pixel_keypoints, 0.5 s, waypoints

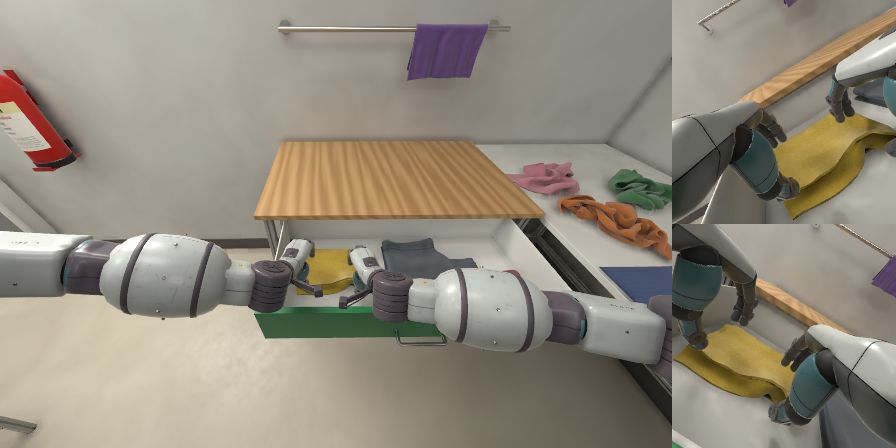R 60 157 741, -11 49 86, -10 -87 48, 69, tips 21 13 153, 30 103 155, 6 103 154. L -88 133 738, 10 49 87, -6 87 -48, 70, tips 21 -13 153, 30 -103 154, 6 -103 155. Base. Head 0 42. Camera 671, 0 -74 -67

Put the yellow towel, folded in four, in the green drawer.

R526541488520587487515541493t500499500i500500500m500500500 L462543496469590492473543499t500500500i500500500m500500500 B500500500 E500499
